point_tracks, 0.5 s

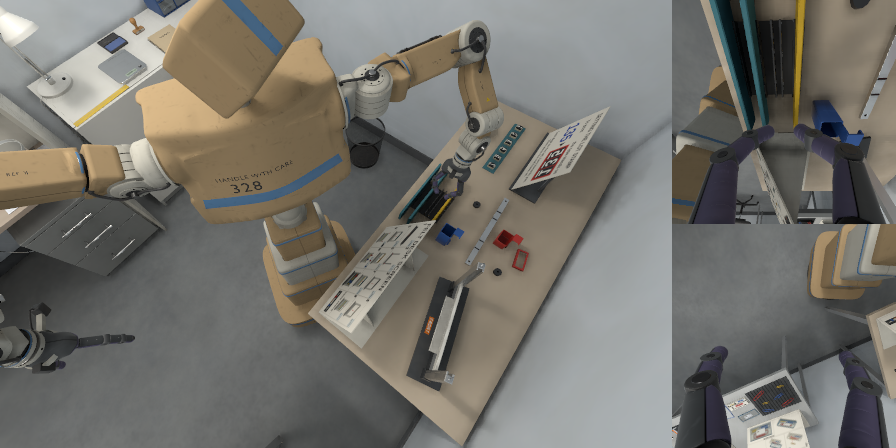R -523 276 677, 5 41 91, 93 -35 10, 126, tips 0 -74 146, 0 74 147. L 377 -110 1113, -13 58 80, 78 56 -28, 22, tips 0 20 146, 0 -19 147. Base. Camera 1149, -5 -41 -91
0: (42.4, 348.3, 0.567)
1: (58.0, 364.1, 0.669)
2: (126.4, 337.8, 0.684)
3: (0.000, -0.074, 0.146)
4: (0.000, 0.074, 0.147)
10: (456.2, 167.7, 1.016)
11: (446.5, 195.3, 1.107)
12: (436.1, 189.0, 1.119)
13: (0.000, 0.020, 0.146)
14: (0.000, -0.019, 0.147)
base: (0.000, 0.000, 0.000)

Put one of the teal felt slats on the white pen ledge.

0: (42.6, 348.4, 0.567)
1: (58.2, 364.2, 0.669)
2: (126.6, 337.9, 0.684)
10: (446.1, 160.0, 1.087)
11: (438.2, 186.7, 1.177)
12: (428.6, 180.8, 1.190)
14: (0.000, -0.018, 0.147)
